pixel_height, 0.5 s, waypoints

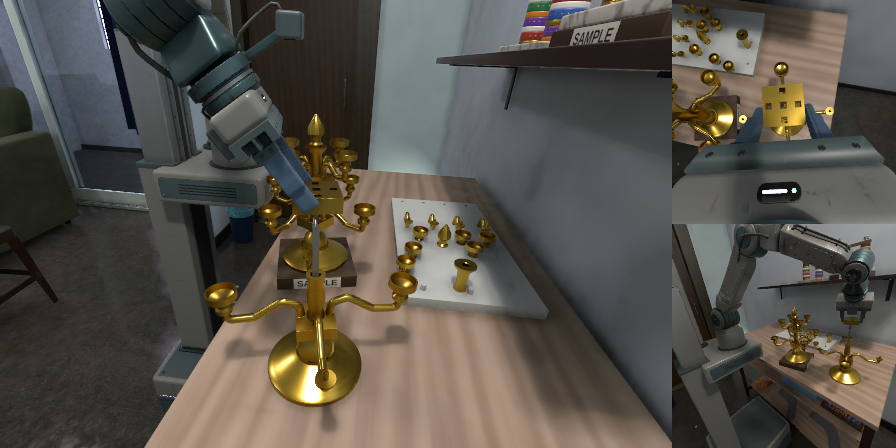R -33 139 363, 56 82 7, 12 0 -99, 58. Base. Camera 439, 2 45 89, 100 -3 0

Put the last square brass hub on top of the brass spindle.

R304226248501500499490
